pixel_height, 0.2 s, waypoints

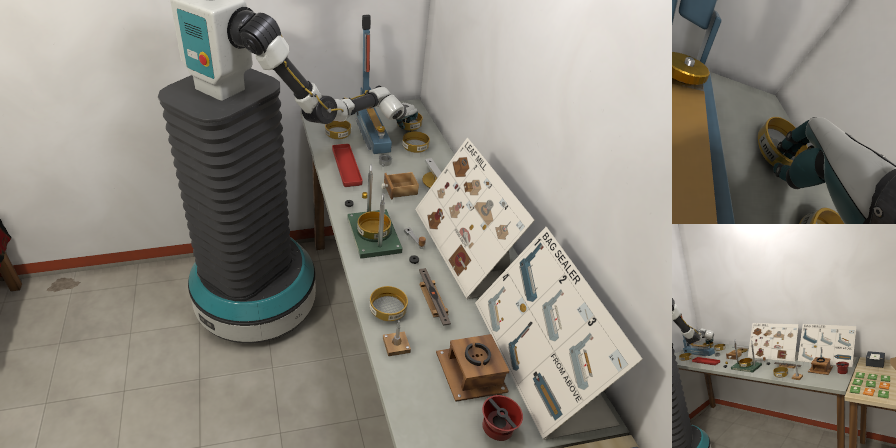R 275 1188 2036, 16 95 26, 49 -31 81, 3, tips 15 37 124, 24 56 126, 6 55 125, -10 40 66, -21 39 60. Base. Camera 1215, 0 65 76, 100 0 0

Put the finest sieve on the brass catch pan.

R403123029500500500497t501506498i499498499m500498499r500500499l500500499 B500500500
